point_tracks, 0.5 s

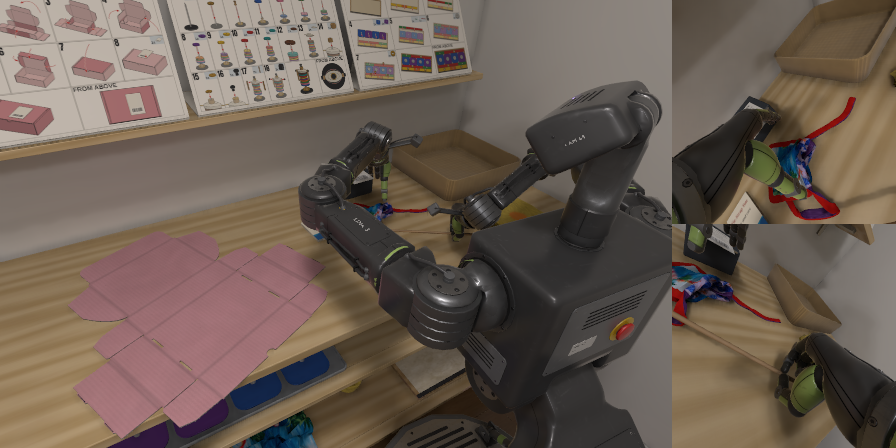R 320 29 1149, -2 68 73, 14 -72 68, 0, tips 18 38 106, 20 52 108, 6 45 63, -10 43 56, -22 42 51. L 136 -106 1218, 11 84 54, -2 54 -84, 96, tips 15 10 124, 22 -117 119, 4 -123 122, -16 -134 108, -36 -120 89. Base. Camera 1466, 2 -82 -57
0: (462.9, 202.2, 1.062)
1: (452.6, 236.5, 1.142)
2: (452.2, 231.1, 1.156)
3: (0.018, 0.038, 0.106)
4: (0.020, 0.052, 0.108)
5: (0.006, 0.045, 0.063)
6: (-0.010, 0.043, 0.056)
7: (-0.022, 0.042, 0.051)
10: (379.7, 147.7, 1.154)
11: (383.6, 196.2, 1.169)
12: (380.5, 177.3, 1.267)
13: (0.015, 0.010, 0.124)
14: (0.022, -0.117, 0.119)
15: (0.004, -0.123, 0.122)
16: (-0.016, -0.134, 0.108)
17: (-0.036, -0.120, 0.089)
base: (0.000, 0.000, 0.000)

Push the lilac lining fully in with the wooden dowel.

0: (468.7, 190.9, 1.101)
1: (459.5, 223.8, 1.185)
2: (459.3, 218.5, 1.198)
3: (0.020, 0.051, 0.098)
4: (0.022, 0.039, 0.099)
10: (379.5, 157.6, 1.165)
11: (382.7, 205.5, 1.179)
12: (383.4, 186.5, 1.276)
13: (0.015, 0.009, 0.123)
14: (0.023, -0.116, 0.119)
16: (-0.015, -0.134, 0.108)
17: (-0.036, -0.120, 0.088)
